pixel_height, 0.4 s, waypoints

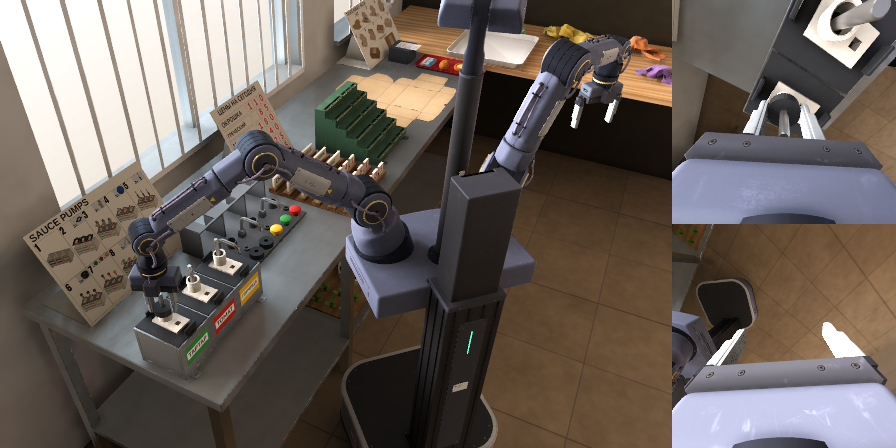R 773 855 1594, 0 100 0, 95 0 30, 110. L -425 1064 1023, 0 100 0, 100 0 -5, 44. Base. Camera 1232, 0 62 79, 100 0 0

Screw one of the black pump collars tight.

R591120377 L162306167500547501511 B500500500
